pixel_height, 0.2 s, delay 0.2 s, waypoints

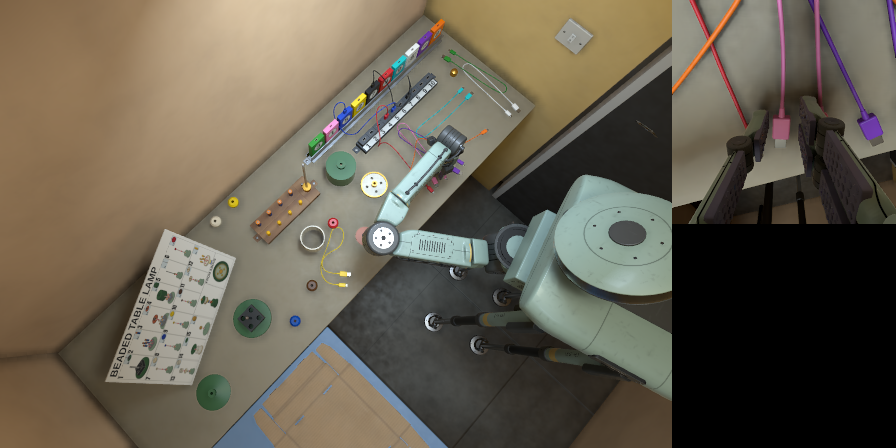R 363 1410 509, 4 100 -7, 90 0 43, 27. Base. Camera 1440, 1 97 23, 100 -1 0

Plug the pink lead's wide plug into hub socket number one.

R433174027500505500500 B500500500
